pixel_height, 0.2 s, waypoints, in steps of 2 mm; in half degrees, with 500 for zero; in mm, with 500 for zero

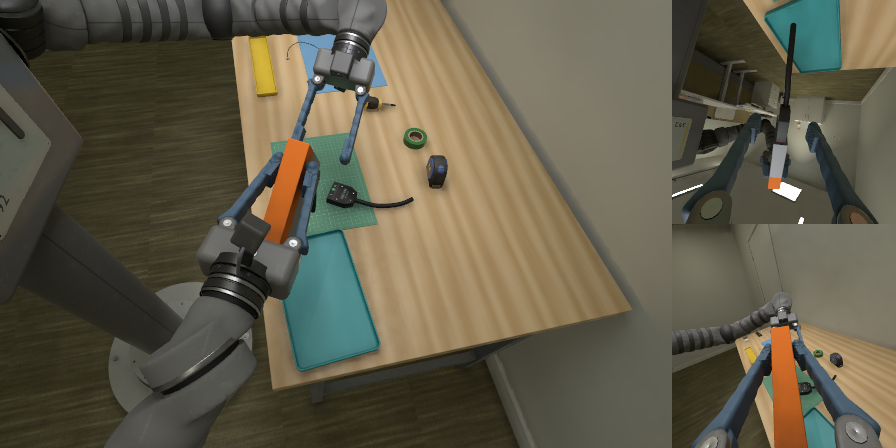R -39 381 300, 27 9 96, 96 5 -28, 27. L -5 485 436, -27 47 -84, 96 2 -29, 72. Camera 1561, 4 86 51, 100 -4 0

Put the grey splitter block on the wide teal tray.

R294177586504503510473 L327114551500500500540
